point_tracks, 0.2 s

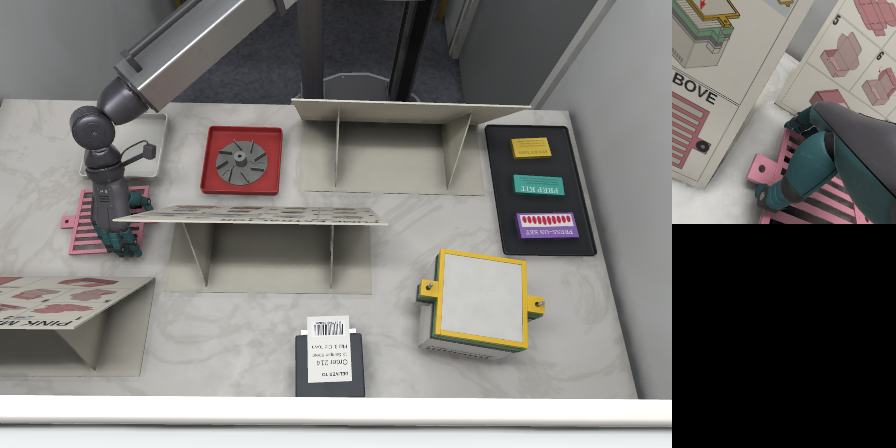R -406 10 944, 10 39 91, -7 92 -38, 85, tips 19 2 122, 21 101 120, 3 102 121, -13 104 117, -28 101 99. Base. Camera 902, 3 -40 -92
0: (108.0, 203.0, 0.834)
1: (146.1, 205.1, 0.964)
2: (134.2, 251.6, 0.924)
3: (0.019, 0.002, 0.122)
4: (0.021, 0.101, 0.120)
5: (0.003, 0.102, 0.121)
6: (-0.013, 0.104, 0.117)
7: (-0.028, 0.101, 0.099)
base: (0.000, 0.000, 0.000)

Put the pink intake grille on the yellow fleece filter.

0: (107.6, 202.0, 0.832)
1: (144.8, 207.5, 0.959)
2: (134.5, 247.4, 0.925)
3: (0.015, 0.025, 0.115)
4: (0.021, 0.081, 0.123)
5: (0.004, 0.084, 0.122)
6: (-0.012, 0.096, 0.120)
7: (-0.028, 0.102, 0.099)
